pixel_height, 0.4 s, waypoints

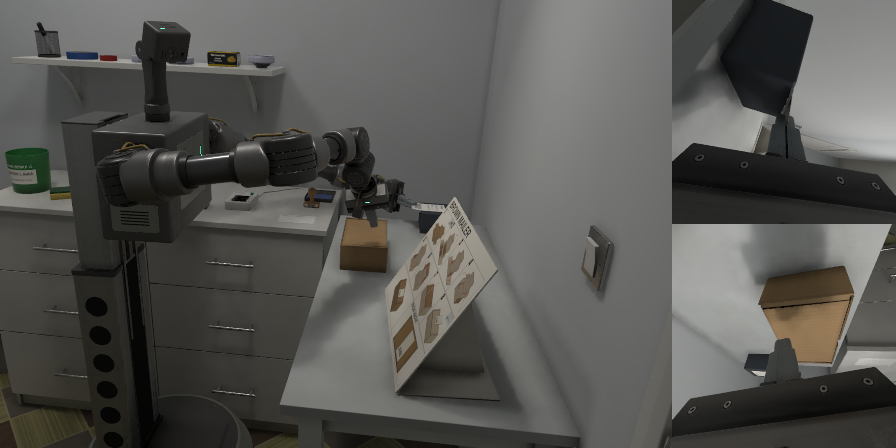R 123 486 1368, 26 84 47, -96 24 11, 0. L 287 549 1740, 62 7 -78, 10 -100 -1, 0. Base. Camera 628, 1 34 94, 100 -4 0

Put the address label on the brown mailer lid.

R373221142 L410188138501500504499 B500500500
